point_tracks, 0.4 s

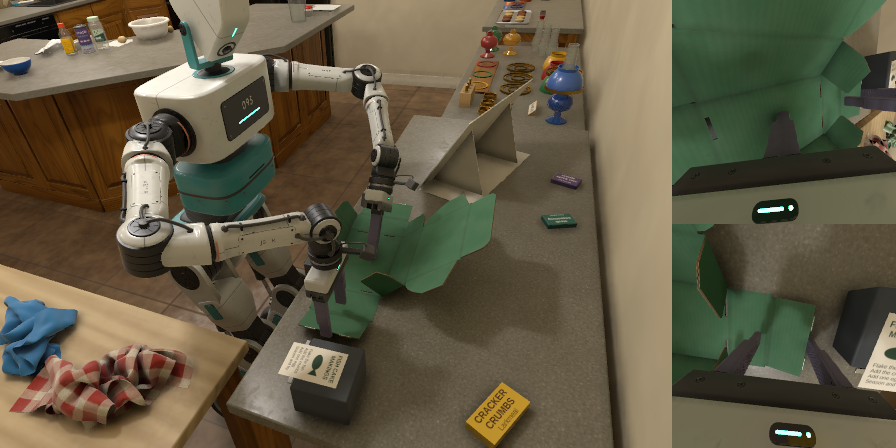R -5 201 990, 8 78 62, -34 60 -72, 85. L 94 81 1179, -14 99 2, -32 -3 -95, 0. Base. Camera 781, -7 -81 -59
0: (327.5, 275.3, 0.916)
1: (340.4, 296.6, 1.028)
2: (324.2, 332.3, 0.952)
10: (376.9, 208.5, 1.177)
11: (369.6, 253.6, 1.169)
12: (371.4, 253.4, 1.188)
base: (0.000, 0.000, 0.000)

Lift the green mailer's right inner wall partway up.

0: (332.4, 252.2, 0.922)
1: (342.2, 281.3, 1.022)
2: (331.1, 304.9, 0.967)
10: (376.1, 212.7, 1.184)
11: (368.5, 257.5, 1.180)
12: (370.4, 257.0, 1.199)
